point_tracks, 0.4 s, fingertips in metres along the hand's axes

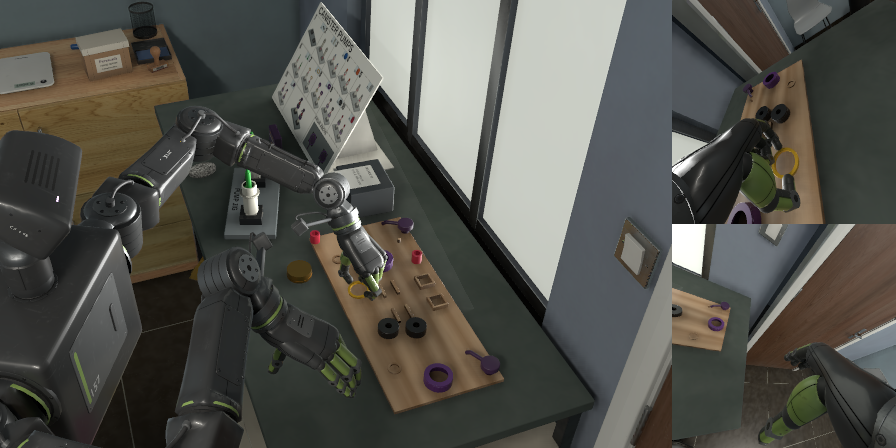R -34 217 1132, 0 76 65, 99 10 -11, 96, tips 15 -12 123, 21 106 124, 4 106 125, -13 107 122, -28 104 102. L 48 139 1610, -1 76 65, -67 -49 56, 24, tips 17 -20 106, 17 -73 108, 6 -44 70, -10 -40 63, -21 -39 57. Base. Camera 1183, 0 -76 -65
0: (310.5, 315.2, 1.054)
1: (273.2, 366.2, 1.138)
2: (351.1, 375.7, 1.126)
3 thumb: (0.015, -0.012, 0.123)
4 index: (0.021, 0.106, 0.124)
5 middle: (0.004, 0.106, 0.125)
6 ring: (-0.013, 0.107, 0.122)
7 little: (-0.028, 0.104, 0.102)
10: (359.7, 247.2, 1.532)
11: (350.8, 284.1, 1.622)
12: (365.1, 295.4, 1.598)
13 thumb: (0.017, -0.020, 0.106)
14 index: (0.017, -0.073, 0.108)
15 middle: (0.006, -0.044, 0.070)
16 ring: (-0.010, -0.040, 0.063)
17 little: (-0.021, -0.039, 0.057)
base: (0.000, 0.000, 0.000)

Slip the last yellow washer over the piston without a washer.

0: (309.6, 314.8, 1.054)
1: (272.4, 365.9, 1.138)
2: (350.4, 375.2, 1.126)
10: (332.5, 206.7, 1.549)
11: (325.3, 248.5, 1.632)
12: (334.4, 255.5, 1.616)
13 thumb: (0.017, -0.028, 0.105)
14 index: (0.017, -0.065, 0.105)
15 middle: (0.006, -0.044, 0.065)
16 ring: (-0.010, -0.042, 0.058)
17 little: (-0.020, -0.041, 0.054)
